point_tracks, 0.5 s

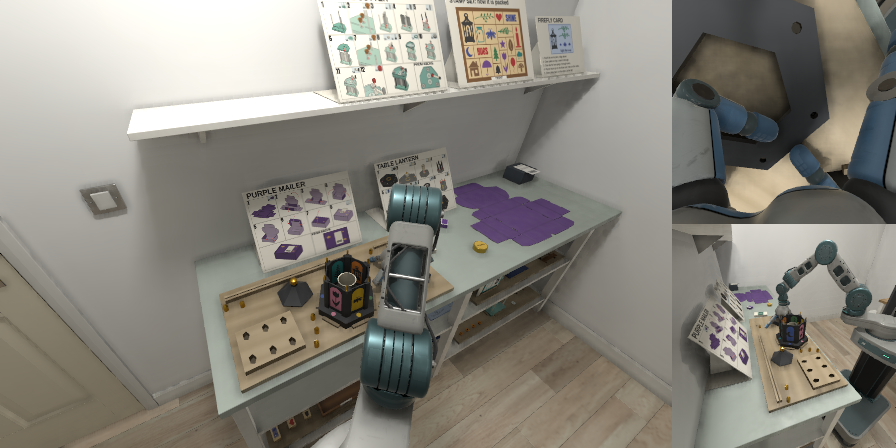R 197 208 971, 0 81 59, -86 29 -41, 23, tips 0 -21 128, 123 0 139, 0 21 128, -123 0 139. Base. Camera 752, 0 -81 -58
0: (396.2, 257.3, 0.901)
1: (396.5, 280.5, 0.980)
2: (386.8, 285.2, 0.962)
3: (0.000, -0.021, 0.128)
4: (0.123, 0.000, 0.139)
5: (0.000, 0.021, 0.128)
6: (-0.123, 0.000, 0.139)
base: (0.000, 0.000, 0.000)

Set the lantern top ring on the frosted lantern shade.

0: (398.3, 244.1, 0.862)
1: (397.0, 270.3, 0.938)
2: (390.6, 273.5, 0.926)
3: (0.000, -0.015, 0.123)
4: (0.110, 0.000, 0.149)
5: (0.000, 0.013, 0.122)
6: (-0.110, 0.000, 0.149)
